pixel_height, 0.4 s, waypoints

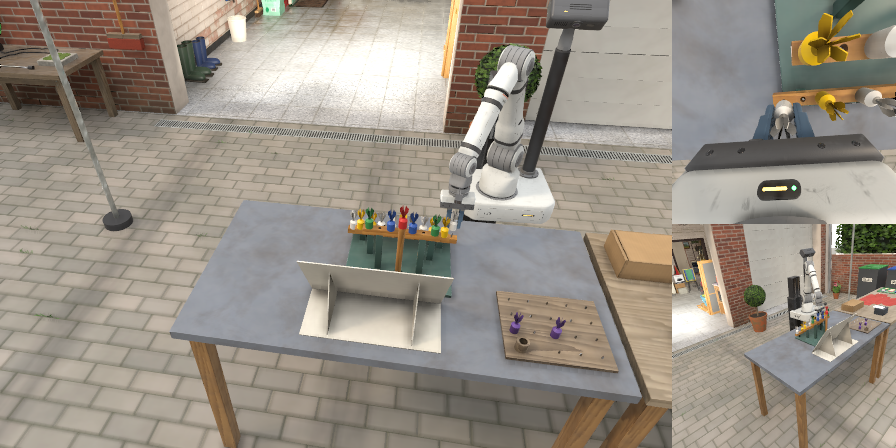R 398 1004 1261, -2 99 -12, -99 0 16, 25. Base. Camera 1126, -1 62 78, 100 1 0

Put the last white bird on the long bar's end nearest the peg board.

R452224120500500500492 B500500500
